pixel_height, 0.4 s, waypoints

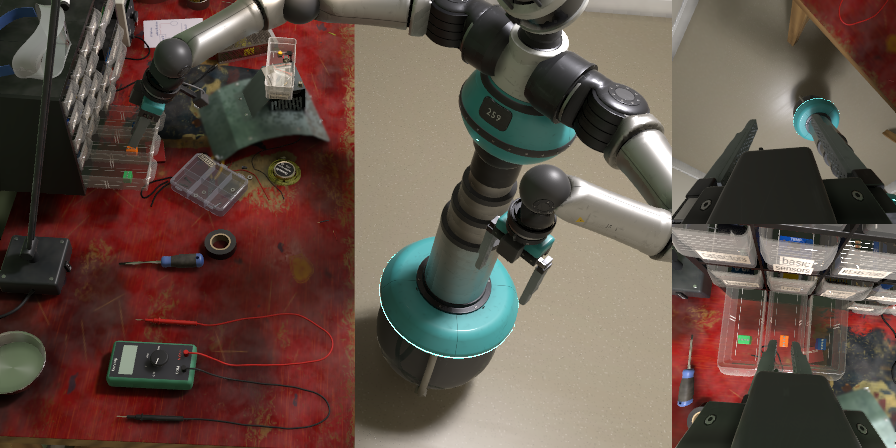R -310 1143 1080, -41 91 1, 1 0 100, 21. L 354 1028 697, 0 100 0, -70 0 72, 80. Camera 1274, 6 79 61, 100 -8 0

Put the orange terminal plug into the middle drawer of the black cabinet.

R138122168499500499500 L502278246500500500500
